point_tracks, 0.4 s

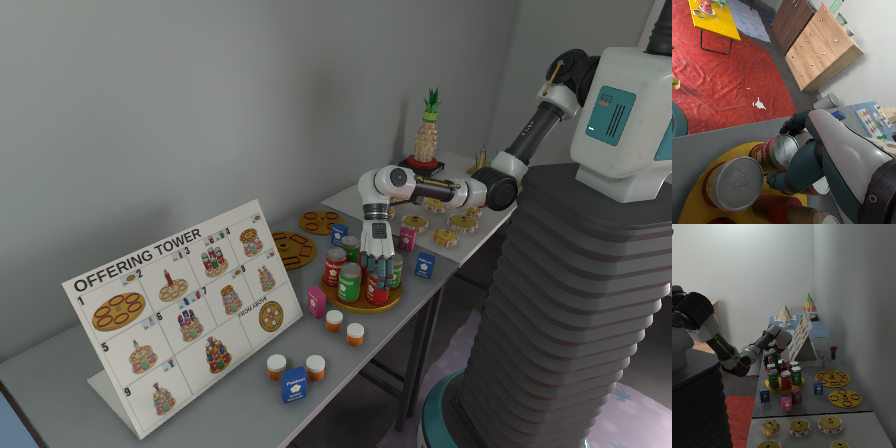R 107 127 1055, -7 86 50, 7 51 -86, 62, tips 15 9 124, 24 85 125, 6 85 125, -10 40 62, -22 41 55. Base. Camera 721, 6 -86 -50
0: (384.8, 233.1, 0.994)
1: (376.2, 264.9, 1.090)
2: (381.5, 285.2, 1.019)
3: (0.015, 0.009, 0.124)
4: (0.024, 0.085, 0.125)
5: (0.006, 0.085, 0.125)
6: (-0.010, 0.040, 0.062)
7: (-0.022, 0.041, 0.055)
base: (0.000, 0.000, 0.000)

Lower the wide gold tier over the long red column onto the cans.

0: (386.0, 214.9, 0.980)
1: (377.3, 248.7, 1.076)
2: (381.8, 268.2, 1.005)
4: (0.024, 0.086, 0.125)
6: (-0.010, 0.040, 0.064)
7: (-0.021, 0.039, 0.059)
